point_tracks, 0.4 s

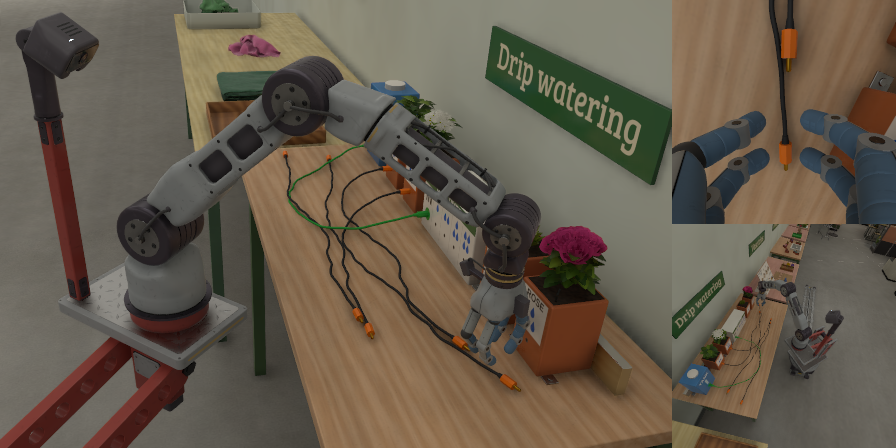R 270 211 1144, 1 83 55, 81 -33 48, 28, tips 18 -22 146, 18 22 147, -18 22 146, -18 -21 147. Base. Camera 777, 4 -88 -47
0: (500.1, 291.0, 1.077)
1: (481.7, 350.8, 1.132)
2: (501.0, 339.1, 1.155)
3: (0.018, -0.022, 0.146)
4: (0.018, 0.022, 0.147)
5: (-0.018, 0.022, 0.146)
6: (-0.018, -0.021, 0.147)
base: (0.000, 0.000, 0.000)

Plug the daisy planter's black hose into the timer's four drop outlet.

0: (508.9, 299.4, 1.073)
1: (491.0, 359.4, 1.127)
2: (510.0, 346.9, 1.151)
3: (0.018, -0.023, 0.146)
5: (-0.018, 0.022, 0.147)
6: (-0.018, -0.022, 0.147)
